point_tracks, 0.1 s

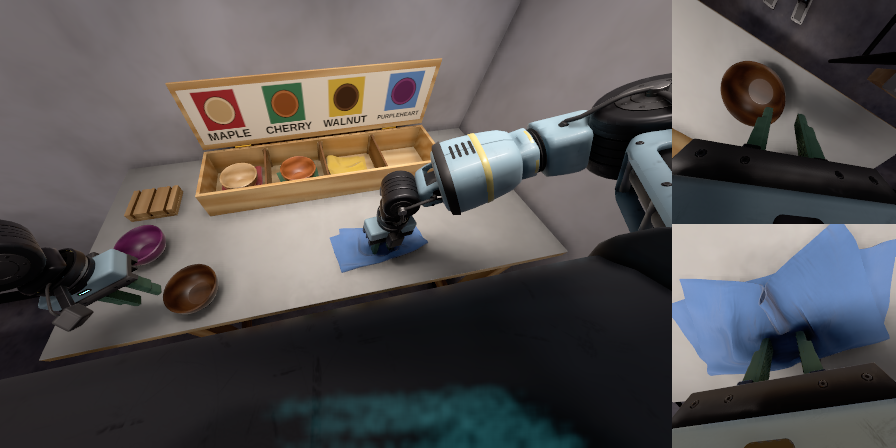R 125 63 607, 0 57 82, 96 -24 16, 34. L -386 142 451, 15 50 85, -87 48 -13, 32. Base. Head -12 55. Camera 550, 0 -57 -82
0: (389.7, 220.3, 0.508)
1: (371.8, 248.7, 0.602)
2: (390.1, 243.6, 0.611)
10: (75.3, 275.5, 0.349)
11: (130.6, 300.1, 0.448)
12: (155.7, 286.7, 0.455)
base: (0.000, 0.000, 0.000)
head: (-0.201, 0.967)

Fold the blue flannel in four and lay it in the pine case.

0: (390.0, 219.5, 0.506)
1: (371.2, 248.3, 0.600)
2: (391.0, 242.9, 0.609)
10: (75.3, 275.3, 0.349)
11: (130.6, 300.0, 0.448)
12: (155.8, 286.6, 0.455)
